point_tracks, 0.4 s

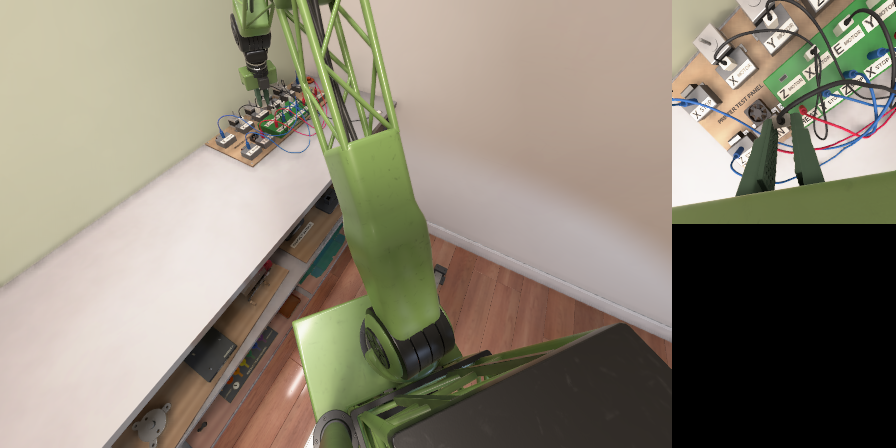R -267 -442 912, -11 42 90, 83 -46 32, 17. Base. Head -20 55. Camera 632, 0 -57 -82
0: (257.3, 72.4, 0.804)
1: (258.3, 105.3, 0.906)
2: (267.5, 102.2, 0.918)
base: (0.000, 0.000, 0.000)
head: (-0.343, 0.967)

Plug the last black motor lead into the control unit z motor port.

0: (262.1, 81.1, 0.855)
1: (259.7, 108.1, 0.960)
2: (263.8, 106.0, 0.968)
head: (-0.341, 0.967)
